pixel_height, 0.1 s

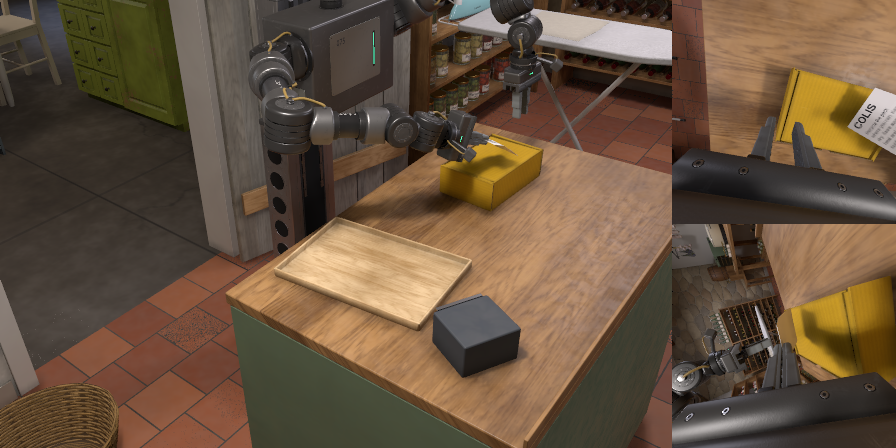R 324 747 1520, 75 38 55, -30 93 -23, 0. L 454 755 1693, 4 100 -3, -68 0 -73, 24. Base. Camera 920, -2 54 84, 100 4 0

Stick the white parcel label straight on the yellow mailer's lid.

R484131169500481500499 L519110166 B500500500
